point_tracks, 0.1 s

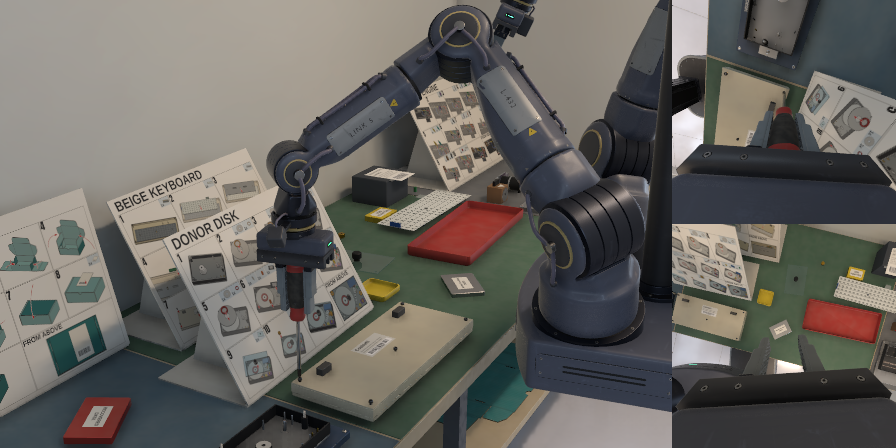R 293 -311 1699, -36 84 40, 23 -34 91, 38. L -61 124 1376, 2 94 34, -94 -10 32, 29. Base. Camera 754, -2 -94 -34
0: (513.4, 4.7, 1.650)
1: (485.0, 65.6, 1.672)
2: (487.2, 60.3, 1.725)
10: (293.7, 230.7, 1.334)
11: (282.1, 300.2, 1.383)
12: (310.9, 304.2, 1.368)
base: (0.000, 0.000, 0.000)

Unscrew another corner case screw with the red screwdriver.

0: (513.2, 4.7, 1.650)
1: (484.9, 65.6, 1.672)
2: (487.1, 60.4, 1.726)
10: (294.8, 230.6, 1.334)
11: (293.1, 300.1, 1.382)
12: (301.1, 304.2, 1.367)
